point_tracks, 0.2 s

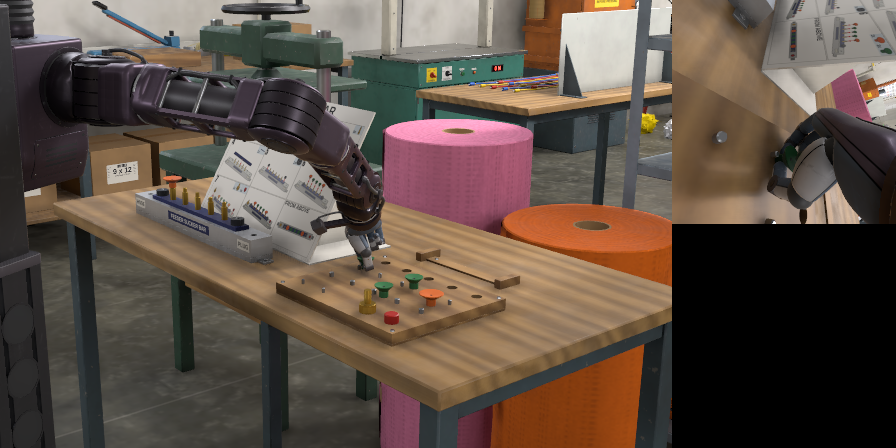R 55 78 1688, 29 91 31, -17 -27 95, 2, tips 15 27 90, 16 47 91, 6 37 55, -8 34 50, -17 33 45. Base. Camera 550, 0 -96 -27
0: (347.0, 204.4, 1.651)
1: (367.9, 269.9, 1.677)
2: (365.3, 265.8, 1.698)
3: (0.015, 0.027, 0.090)
4: (0.016, 0.047, 0.091)
5: (0.006, 0.037, 0.055)
6: (-0.008, 0.034, 0.050)
7: (-0.017, 0.033, 0.045)
base: (0.000, 0.000, 0.000)

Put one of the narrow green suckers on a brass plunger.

0: (343.7, 192.5, 1.643)
1: (364.6, 258.1, 1.671)
2: (362.4, 254.6, 1.690)
3: (0.015, 0.032, 0.088)
4: (0.017, 0.041, 0.089)
5: (0.006, 0.038, 0.053)
6: (-0.008, 0.034, 0.048)
7: (-0.017, 0.033, 0.044)
